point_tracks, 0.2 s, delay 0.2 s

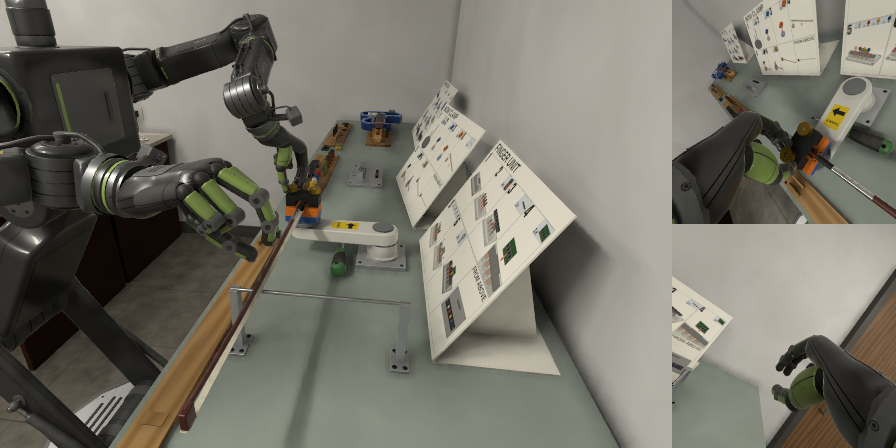R -84 18 435, 69 71 13, 67 -57 -46, 20, tips 15 29 124, 23 64 125, 7 65 125, -10 40 66, -22 39 59. L -97 -87 903, -1 91 41, -57 33 -75, 20, tips 15 -29 124, 24 -64 125, 7 -65 126, -10 -40 66, -21 -39 60. Base. Camera 470, 1 -91 -42
0: (171.9, 157.5, 0.420)
1: (245.4, 250.3, 0.445)
2: (267.5, 229.3, 0.426)
3: (0.015, 0.029, 0.124)
4: (0.023, 0.064, 0.125)
5: (0.007, 0.065, 0.125)
6: (-0.010, 0.040, 0.066)
7: (-0.022, 0.039, 0.059)
10: (289.2, 128.8, 0.854)
11: (285.0, 186.0, 0.888)
12: (296.9, 181.3, 0.918)
13: (0.015, -0.029, 0.124)
14: (0.024, -0.064, 0.125)
15: (0.007, -0.065, 0.126)
16: (-0.010, -0.040, 0.066)
17: (-0.021, -0.039, 0.060)
base: (0.000, 0.000, 0.000)

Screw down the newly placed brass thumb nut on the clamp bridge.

0: (171.8, 156.9, 0.420)
1: (245.1, 249.6, 0.445)
2: (267.3, 228.6, 0.427)
4: (0.023, 0.063, 0.125)
10: (288.9, 128.7, 0.853)
11: (287.2, 184.8, 0.895)
12: (293.7, 182.2, 0.912)
13: (0.017, -0.045, 0.120)
14: (0.022, -0.057, 0.123)
15: (0.006, -0.057, 0.122)
16: (-0.010, -0.040, 0.062)
17: (-0.020, -0.040, 0.055)
